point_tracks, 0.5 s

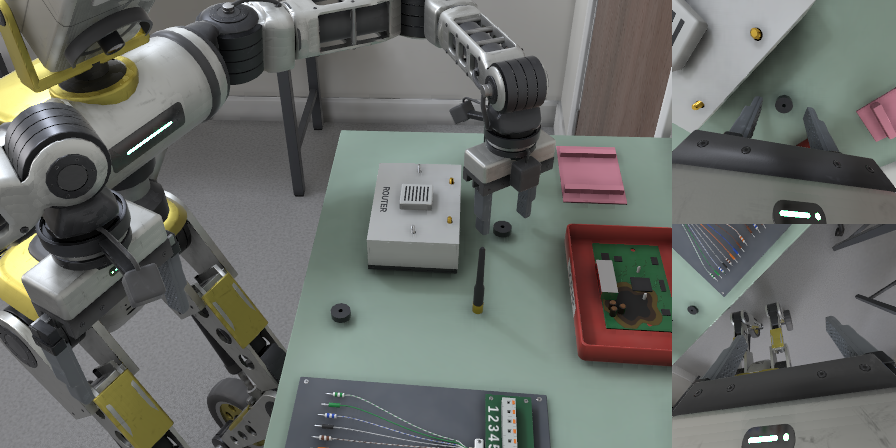R -186 106 678, 7 75 66, -56 58 -59, 110. L 232 -11 1039, 7 75 66, 89 -34 29, 58. Base. Camera 725, -7 -75 -66
0: (91.9, 243.5, 0.599)
1: (179.0, 295.1, 0.717)
2: (74.5, 391.6, 0.639)
10: (509.5, 143.8, 0.960)
11: (525.6, 205.2, 1.050)
12: (478.9, 224.5, 1.027)
base: (0.000, 0.000, 0.000)

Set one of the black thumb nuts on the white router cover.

10: (508.6, 154.1, 0.970)
11: (518.9, 216.5, 1.058)
12: (484.4, 230.9, 1.040)
